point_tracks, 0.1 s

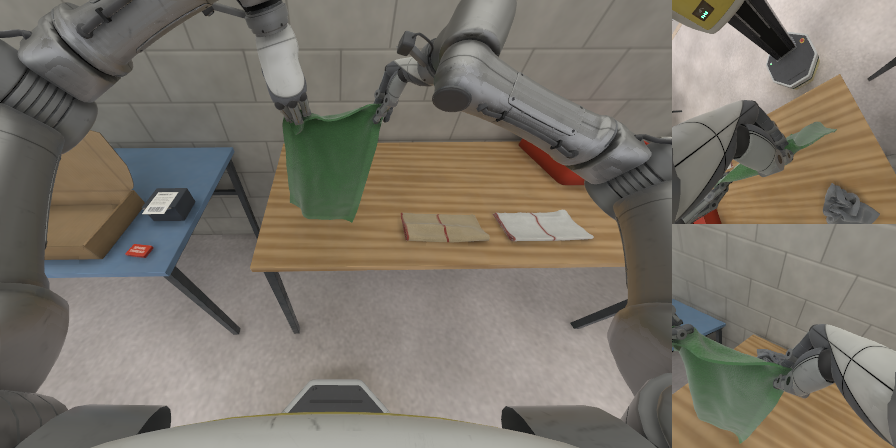R 96 -253 520, -35 52 78, -11 -85 51, 0, tips 17 43 135, 26 54 136, 4 53 135, -11 51 131. L -97 -250 491, 4 2 100, -28 -96 3, 0, tips 18 -48 132, 19 -64 136, 6 -60 135, -11 -55 131. Base. Head 0 49. Camera 621, 0 -66 -75
0: (407.5, 57.3, 0.426)
1: (377.2, 116.5, 0.514)
2: (375.4, 111.3, 0.525)
3: (0.017, 0.043, 0.135)
4: (0.026, 0.054, 0.136)
5: (0.004, 0.053, 0.135)
6: (-0.011, 0.051, 0.131)
10: (273.4, 71.2, 0.371)
11: (289.6, 104.8, 0.491)
12: (292.1, 113.4, 0.491)
13: (0.018, -0.048, 0.132)
14: (0.019, -0.064, 0.136)
15: (0.006, -0.060, 0.135)
16: (-0.011, -0.055, 0.131)
base: (0.000, 0.000, 0.000)
head: (0.001, 0.848)

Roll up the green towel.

0: (406.0, 48.1, 0.405)
1: (379.8, 112.1, 0.499)
2: (378.1, 106.6, 0.509)
3: (0.022, 0.080, 0.116)
4: (0.020, 0.033, 0.126)
5: (0.006, 0.043, 0.130)
6: (-0.011, 0.052, 0.132)
10: (272.2, 79.5, 0.381)
11: (289.9, 111.2, 0.501)
12: (292.0, 119.7, 0.500)
13: (0.021, -0.074, 0.118)
14: (0.021, -0.041, 0.126)
15: (0.006, -0.050, 0.130)
16: (-0.011, -0.056, 0.131)
